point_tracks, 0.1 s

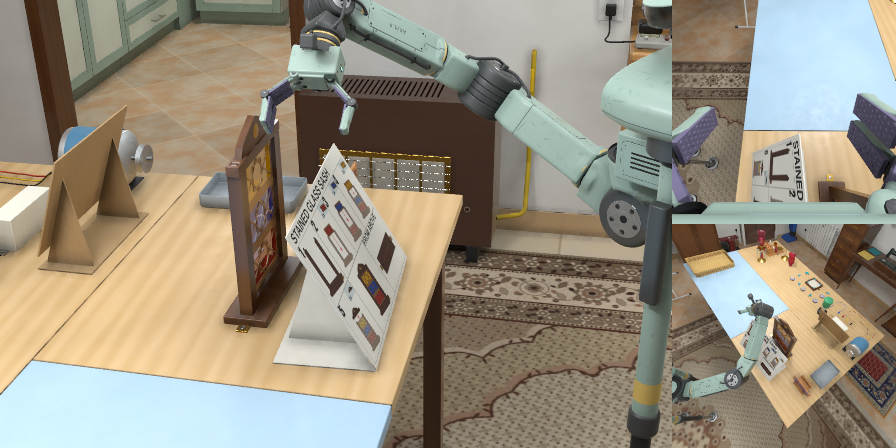R -52 -154 1643, -17 92 -36, -97 -8 24, 120. Base. Camera 1056, -4 -89 -45
0: (315.8, 66.1, 1.686)
1: (344.6, 131.5, 1.626)
2: (262.6, 126.6, 1.659)
base: (0.000, 0.000, 0.000)

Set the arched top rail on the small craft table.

0: (315.9, 66.0, 1.686)
1: (344.7, 131.4, 1.626)
2: (262.7, 126.5, 1.659)
base: (0.058, -0.020, -0.003)
